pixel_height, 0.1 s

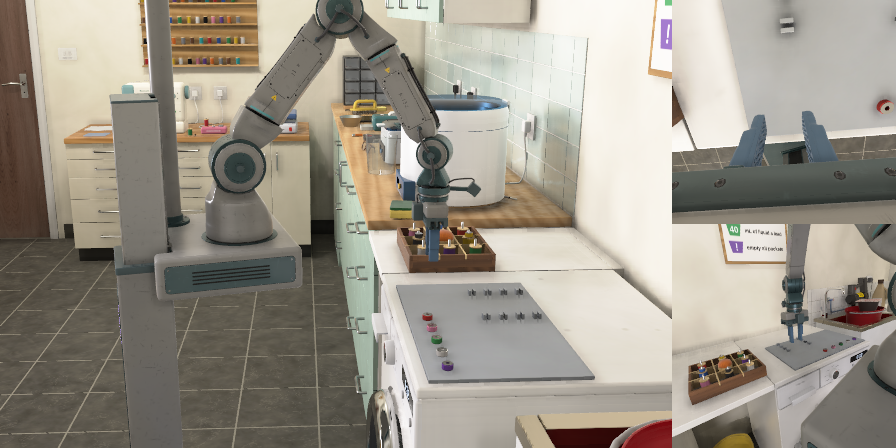R 208 520 1644, 0 100 0, 4 0 -100, 35. Base. Camera 624, 0 27 96, 100 0 0

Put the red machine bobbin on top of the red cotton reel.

R430260104500500500500 B500500500
